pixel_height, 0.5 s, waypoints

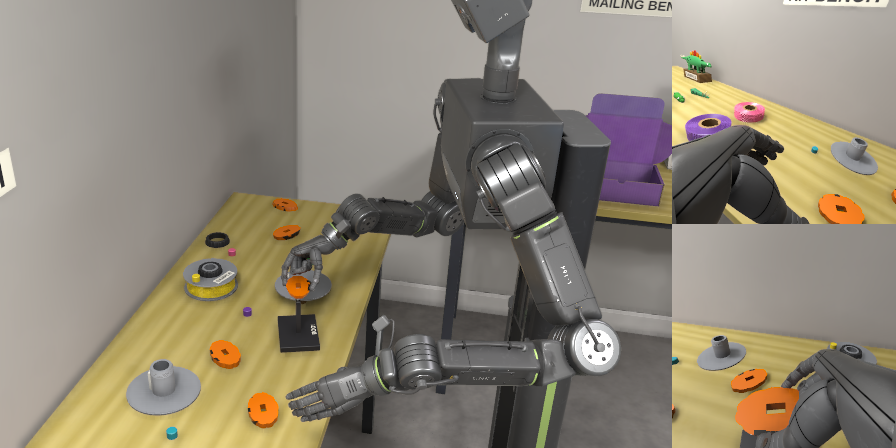R -65 863 1379, -20 78 -59, -95 0 32, 34, tips 13 7 104, 13 69 105, 5 38 52, -8 35 47, -18 35 43. L -19 843 1010, -45 64 62, 81 0 59, 81, tips 13 10 103, 18 -89 104, 3 -90 105, -11 -90 102, -24 -88 86. Base. Camera 1000, 1 46 89, 100 -2 0

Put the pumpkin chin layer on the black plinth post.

R298305077500498498485t501511499i501489499m500500500r500500500l500500500 L315387158500500500500t500500500i500500500m500500500 B500500500
